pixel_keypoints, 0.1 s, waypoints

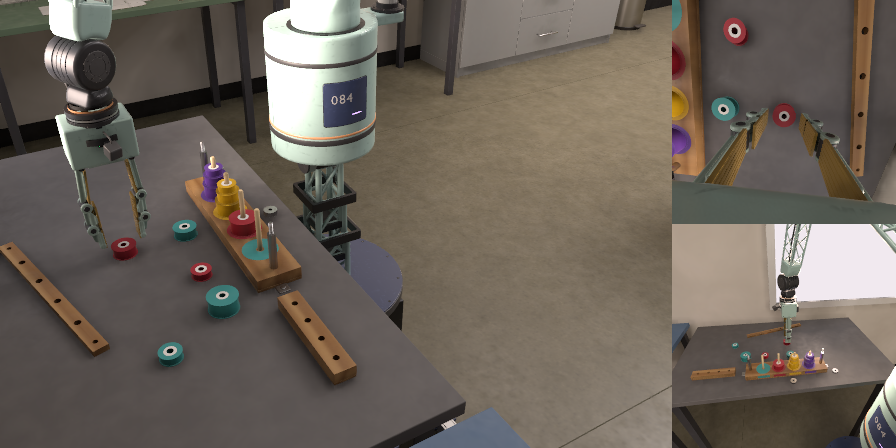R -423 10 1281, 1 83 56, -88 28 -40, 63. Base. Camera 1574, -1 -83 -56

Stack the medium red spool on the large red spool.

R274441509308509508265527509 B500500500
